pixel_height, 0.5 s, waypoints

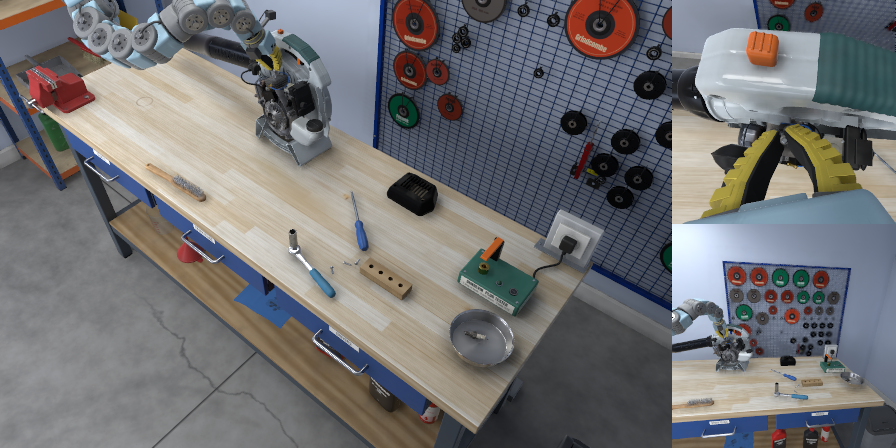R -192 871 1469, 33 89 33, 90 -18 -41, 3. Base. Camera 1150, -1 73 68, 100 1 0

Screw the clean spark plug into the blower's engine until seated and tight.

R274066279543612540497 B500500500
